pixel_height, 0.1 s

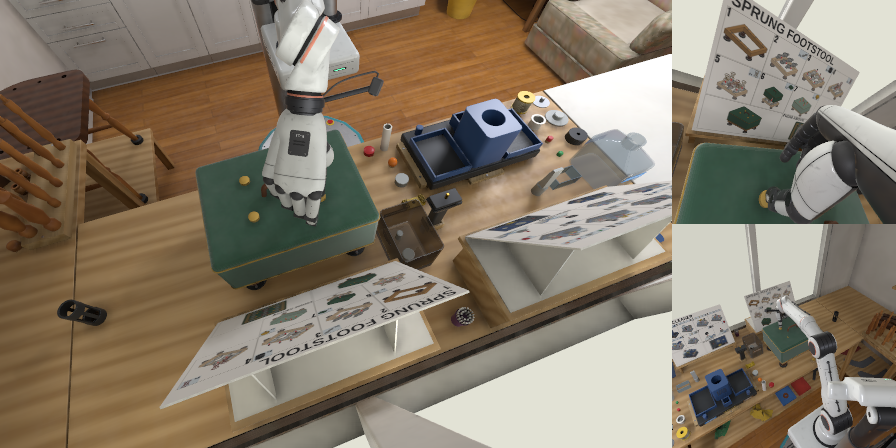R -53 543 330, 0 100 2, -18 2 -98, 26, tips 21 34 176, 21 101 178, 9 62 105, -14 57 94, -30 55 85. Base. Camera 798, -2 89 46, 100 2 0

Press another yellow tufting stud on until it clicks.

R315201262499500501502t500499501i500499500m500501500r500500500l500501499 B500500500
